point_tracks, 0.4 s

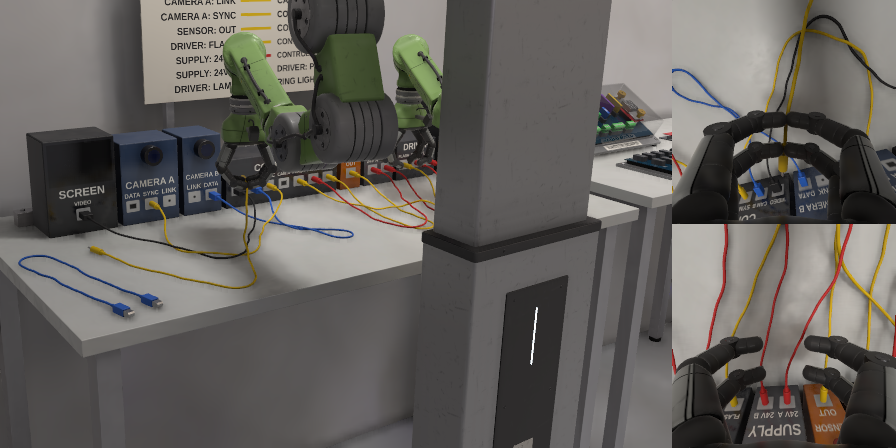R 159 -132 2001, -3 95 30, -84 14 -53, 40, tips 19 -28 130, 18 28 131, -18 28 130, -18 -28 131. L -174 -71 1703, -1 96 29, -97 6 -25, 0, tips 19 8 132, 18 -5 131, -18 -8 130, -18 8 130. Base. Camera 551, 2 -95 -30
0: (406.9, 113.8, 1.965)
1: (414.4, 164.2, 2.017)
2: (393.7, 167.0, 1.986)
3: (0.019, -0.028, 0.130)
4: (0.018, 0.028, 0.131)
5: (-0.018, 0.028, 0.130)
6: (-0.018, -0.028, 0.131)
10: (245.0, 126.0, 1.668)
11: (240.9, 187.0, 1.700)
12: (251.0, 186.5, 1.705)
13: (0.019, 0.008, 0.132)
14: (0.018, -0.005, 0.131)
15: (-0.018, -0.008, 0.130)
16: (-0.018, 0.008, 0.130)
base: (0.000, 0.000, 0.000)

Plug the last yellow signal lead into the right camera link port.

0: (406.9, 113.7, 1.966)
1: (414.4, 164.1, 2.017)
2: (393.7, 166.9, 1.986)
3: (0.019, -0.028, 0.131)
5: (-0.018, 0.028, 0.131)
10: (217.6, 142.7, 1.719)
11: (215.0, 201.6, 1.752)
12: (224.0, 200.1, 1.763)
13: (0.019, -0.003, 0.123)
14: (0.018, 0.012, 0.120)
15: (-0.018, 0.006, 0.121)
16: (-0.018, -0.006, 0.121)
